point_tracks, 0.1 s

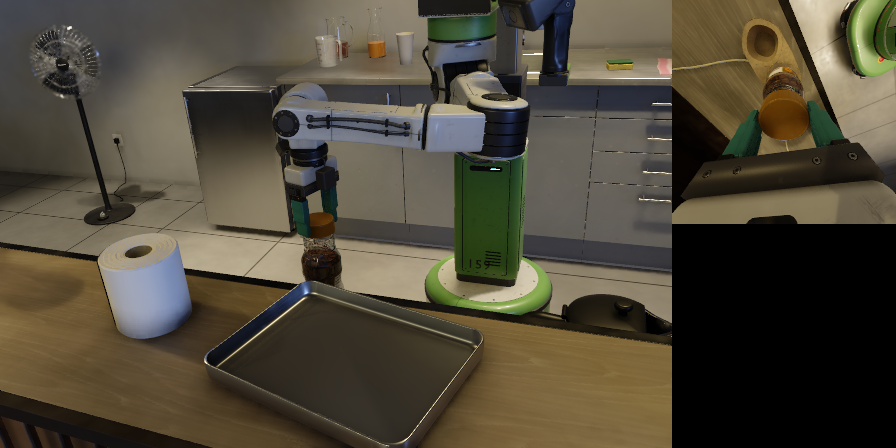R -36 -4 1162, 9 90 43, 66 -38 65, 64. Camera 1528, -9 -90 -43
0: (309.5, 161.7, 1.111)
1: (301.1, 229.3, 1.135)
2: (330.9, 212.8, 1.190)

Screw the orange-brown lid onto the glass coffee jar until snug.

0: (309.7, 164.1, 1.113)
1: (304.3, 229.8, 1.142)
2: (328.0, 216.7, 1.186)
